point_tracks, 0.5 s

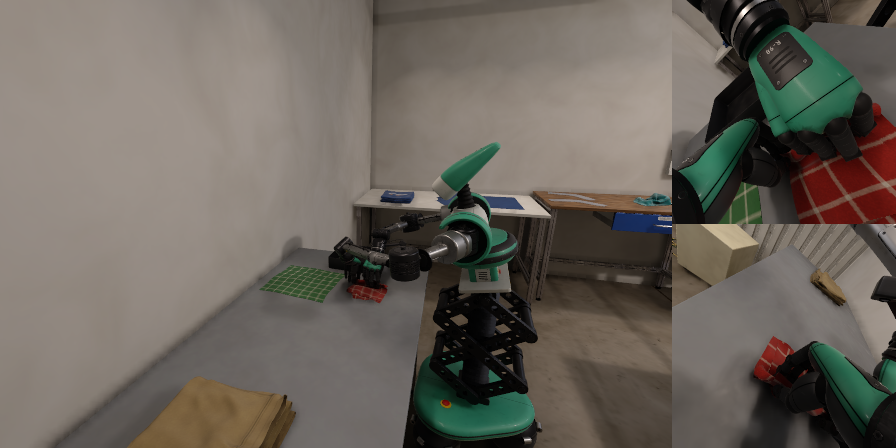R 173 260 1417, 1 97 25, -41 23 -88, 1, tips 17 39 123, 25 55 125, 4 55 125, -13 53 123, -27 52 109. L 83 252 1457, 0 96 26, -36 25 -90, 0, tips 14 -47 121, 23 -58 126, 4 -52 123, -12 -51 121, -28 -53 110. Base. Camera 681, -1 -96 -29
0: (376.2, 257.3, 1.388)
1: (376.3, 282.9, 1.426)
2: (374.8, 284.8, 1.408)
3: (0.017, 0.039, 0.123)
4: (0.025, 0.055, 0.125)
5: (0.004, 0.055, 0.125)
6: (-0.013, 0.053, 0.123)
7: (-0.027, 0.052, 0.109)
10: (354.2, 254.7, 1.425)
11: (353.2, 281.2, 1.448)
12: (354.6, 279.4, 1.466)
13: (0.014, -0.047, 0.121)
14: (0.023, -0.058, 0.126)
15: (0.004, -0.052, 0.123)
16: (-0.012, -0.051, 0.121)
17: (-0.028, -0.053, 0.110)
base: (0.000, 0.000, 0.000)

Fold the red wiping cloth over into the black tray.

0: (376.3, 246.0, 1.365)
1: (376.4, 272.3, 1.403)
2: (375.0, 274.0, 1.385)
3: (0.019, 0.069, 0.108)
4: (0.020, 0.037, 0.117)
5: (0.004, 0.047, 0.121)
6: (-0.012, 0.050, 0.122)
7: (-0.027, 0.051, 0.109)
10: (354.1, 243.3, 1.403)
11: (353.0, 270.5, 1.426)
12: (354.4, 268.8, 1.444)
13: (0.019, -0.068, 0.109)
14: (0.020, -0.040, 0.118)
15: (0.005, -0.048, 0.121)
16: (-0.013, -0.051, 0.121)
17: (-0.028, -0.054, 0.110)
